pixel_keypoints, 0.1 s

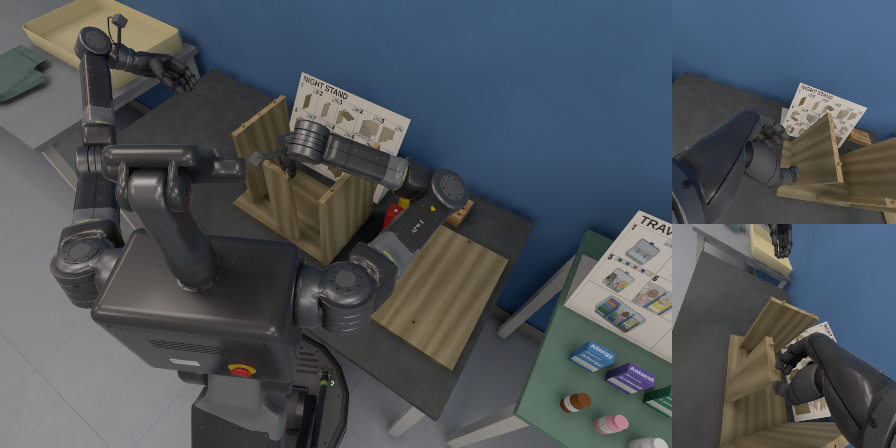R -116 -135 949, -4 52 86, -40 -79 46, 15, tips 15 32 124, 24 63 126, 6 62 125, -10 41 65, -21 39 59. L -410 -379 1050, 72 63 27, -27 63 -73, 44, tips 15 -17 124, 21 -77 126, 4 -76 125, -13 -77 122, -28 -79 109. Base. Camera 1050, 0 -56 -83

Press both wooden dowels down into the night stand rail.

R449366500454424501450412498t500500500i500498500m500500500r500500499l500500499 L313244500344299500357287500t500500500i501500500m500500500r500499500l500500500 B500500500
